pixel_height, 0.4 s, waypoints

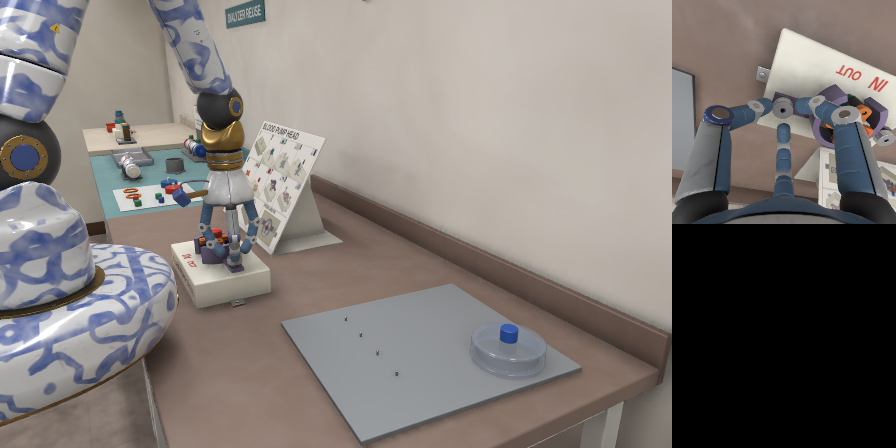R -190 323 842, 0 100 0, -29 0 96, 31, tips 0 -23 146, 20 12 146, -21 11 147. Base. Camera 411, -1 31 95, 100 2 0

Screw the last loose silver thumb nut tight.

R232250085500405500497t500502501i498499501m503499500 B500500500
